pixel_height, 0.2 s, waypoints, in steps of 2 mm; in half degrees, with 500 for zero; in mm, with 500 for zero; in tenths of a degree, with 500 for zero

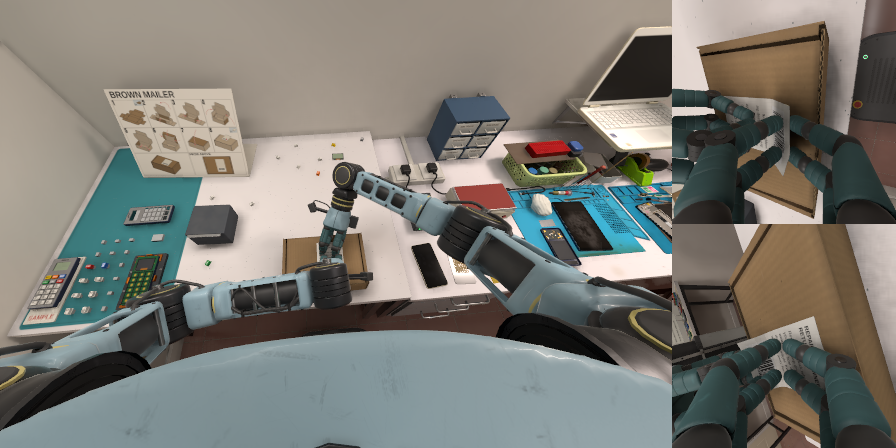R -18 596 247, -24 72 -66, 25 70 67, 1, tips 18 -10 131, 19 6 130, -19 7 130, -19 -10 131. L -12 590 186, -1 92 39, 2 39 -92, 3, tips 19 11 129, 19 -9 128, -19 -10 128, -19 9 128. Base. Camera 1487, 0 87 50, 100 0 0

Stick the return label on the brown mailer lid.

R329252443500500500519t500500499i500520505m500516505r500501500 L331272449499496499501t500501500i500500500m500500500r500501500 B500500500
